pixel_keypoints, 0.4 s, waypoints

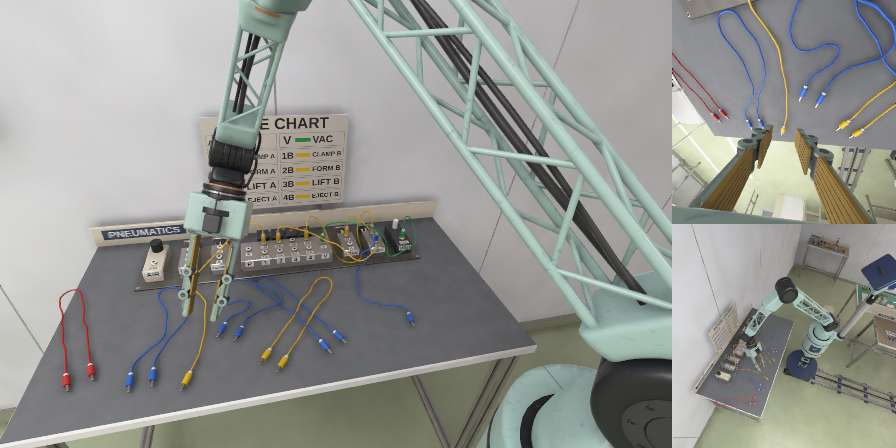R -288 177 774, -21 98 7, 98 20 8, 45. Base. Camera 721, 5 -83 -56

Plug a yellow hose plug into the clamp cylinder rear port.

R362591522340675476367678471
